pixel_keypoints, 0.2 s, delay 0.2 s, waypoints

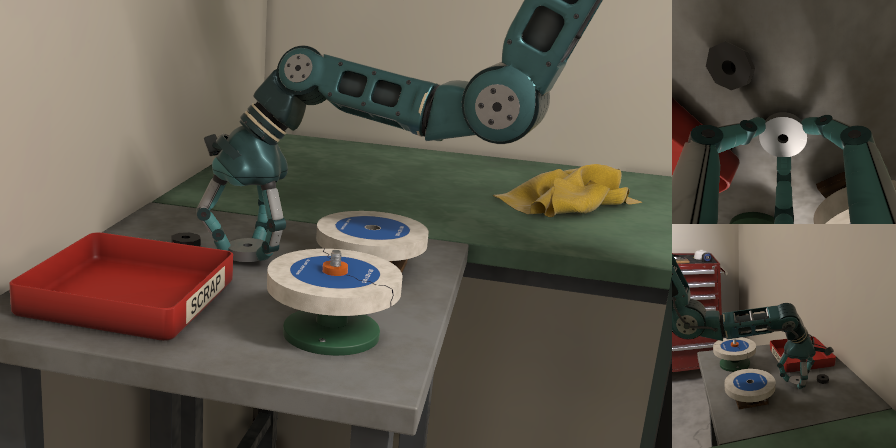R -119 27 1225, -5 95 31, 98 -1 21, 47, tips 0 -32 151, 27 16 151, -27 16 151. Base. Camera 434, 6 -95 -31

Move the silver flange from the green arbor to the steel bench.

R415410502386537501439535503t500497500i503502501m497502501 B500500500
